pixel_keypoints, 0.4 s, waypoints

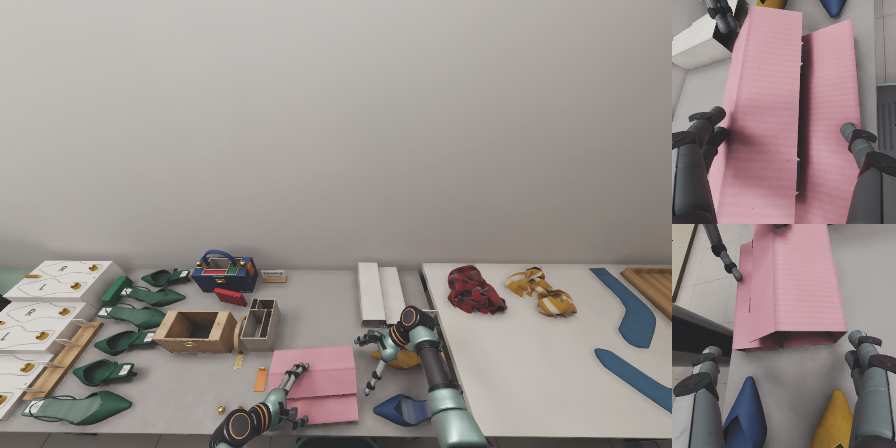R 88 444 712, -60 72 35, -6 -47 88, 126, tips 0 -76 146, 12 74 146, -12 74 147. L -99 511 680, 55 21 81, 8 95 -30, 120, tips 0 69 145, 12 -68 147, -12 -68 146. Base. Head 0 43. Camera 925, 0 -73 -68

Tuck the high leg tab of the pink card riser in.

R548662524528731516521665517t500500500i500500500m500500500 L437780508467794510467710506t500512495i500500500m500503500 E499500
